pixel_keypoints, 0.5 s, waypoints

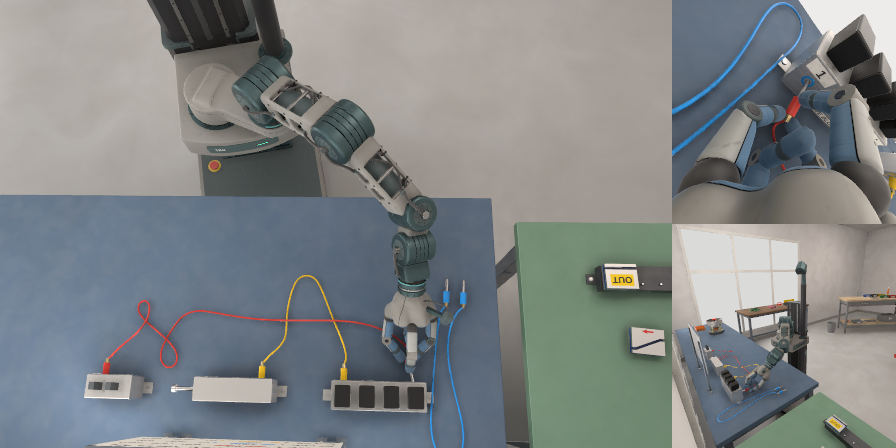R 162 291 1237, 1 94 35, -100 -1 5, 6, tips 0 -10 158, 39 0 158, 0 15 158, 24 0 99. Base. Camera 1292, -5 -30 -95

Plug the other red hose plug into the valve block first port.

R574621494577692494568692494t500500500i500500500m500498500r500500501 B500500500
